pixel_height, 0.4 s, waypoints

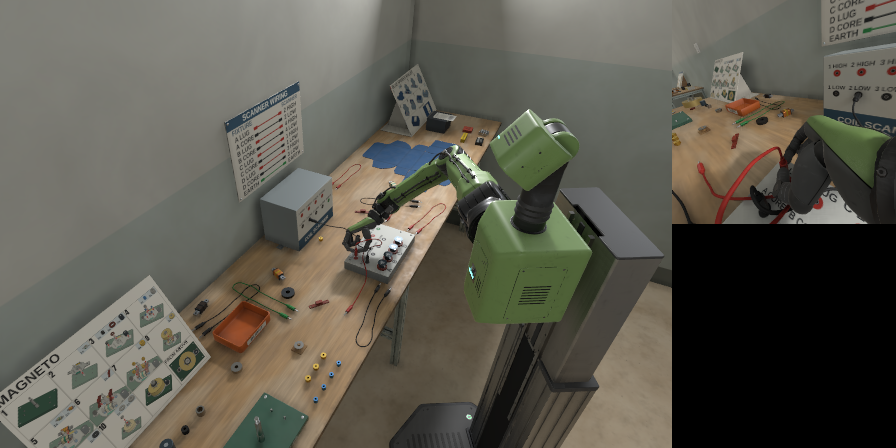R 55 1001 1137, -10 73 -67, -99 -5 10, 2, tips 18 34 107, 19 56 108, 7 46 63, -10 44 55. Base. Camera 1059, -1 61 79, 100 1 0

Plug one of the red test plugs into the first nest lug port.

R354254053500503500498t501509495i502490495m500500500r500500500 B500500500
